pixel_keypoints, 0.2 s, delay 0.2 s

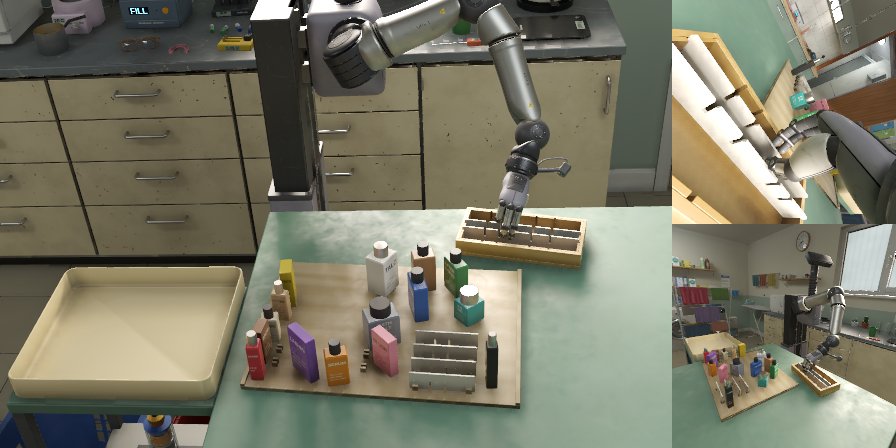R 350 14 1787, -16 86 48, -32 42 -85, 13, tips 13 26 105, 20 52 105, 6 52 105, -8 34 55. Base. Camera 1102, -8 -82 -57

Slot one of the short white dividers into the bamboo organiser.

R682411468668488468666497470t500500499i500500500m500500500r500500500 B500500500
